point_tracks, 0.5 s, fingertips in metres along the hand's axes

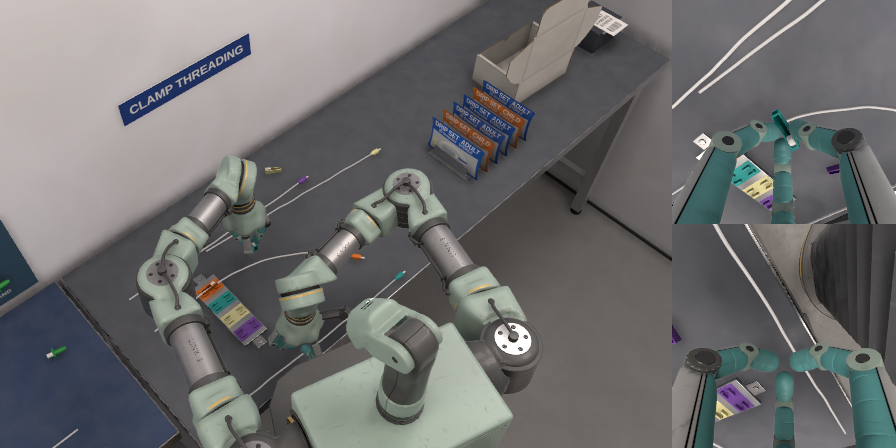R -75 252 1459, -4 56 83, -31 78 -54, 13, tips 0 -14 132, 13 8 133, -13 7 133. L -193 42 1579, 2 56 83, 81 -49 31, 9, tips 0 15 147, 9 -7 146, -9 -7 146. Base. Camera 1368, 2 -59 -81
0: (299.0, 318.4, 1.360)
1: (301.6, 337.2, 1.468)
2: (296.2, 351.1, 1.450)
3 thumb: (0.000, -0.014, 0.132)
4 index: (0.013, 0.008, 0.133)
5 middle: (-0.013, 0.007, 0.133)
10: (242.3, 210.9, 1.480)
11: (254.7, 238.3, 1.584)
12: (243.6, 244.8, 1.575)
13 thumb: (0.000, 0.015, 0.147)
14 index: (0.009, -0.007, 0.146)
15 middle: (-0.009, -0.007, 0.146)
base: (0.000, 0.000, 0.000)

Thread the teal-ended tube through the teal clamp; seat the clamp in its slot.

0: (297.9, 321.7, 1.360)
1: (300.5, 340.3, 1.468)
2: (295.1, 354.1, 1.451)
4 index: (0.012, 0.007, 0.133)
5 middle: (-0.013, 0.008, 0.133)
10: (205.1, 252.2, 1.371)
11: (225.9, 270.2, 1.481)
12: (223.1, 279.0, 1.473)
13 thumb: (0.000, 0.010, 0.145)
14 index: (0.007, -0.004, 0.145)
15 middle: (-0.007, -0.003, 0.144)
